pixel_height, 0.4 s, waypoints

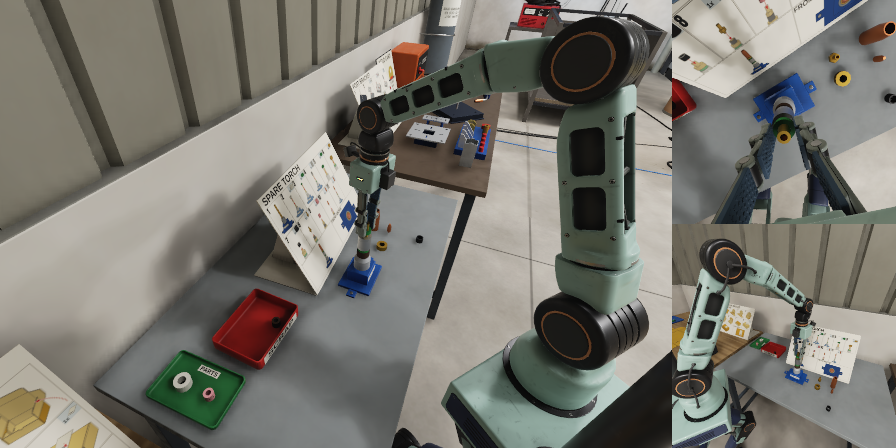R 92 533 675, -1 100 0, 62 0 79, 27. Base. Camera 721, 2 62 78, 100 -3 0

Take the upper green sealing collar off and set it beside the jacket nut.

R374202243500500500495 B500500500
